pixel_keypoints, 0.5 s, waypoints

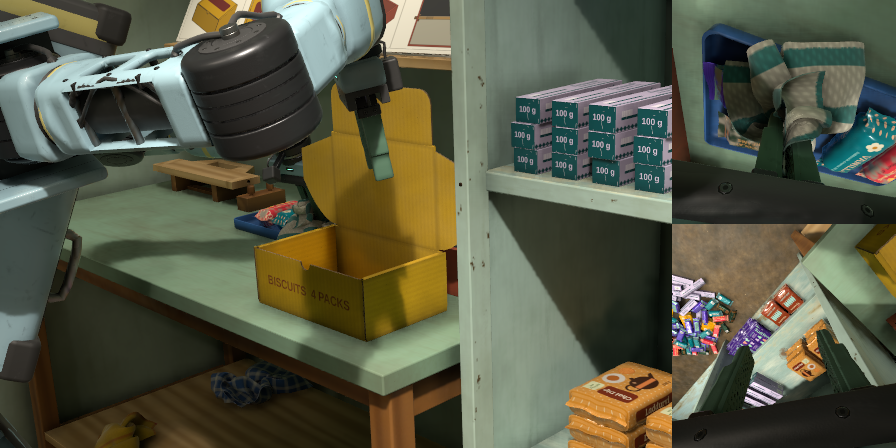R 48 -70 1141, 23 94 26, -9 -24 97, 60. L -35 -22 1832, 30 82 48, -73 -13 67, 5. Base. Camera 521, -6 -96 -26

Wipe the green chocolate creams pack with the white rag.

R517253500 L487374521504455519511458521 B500500500
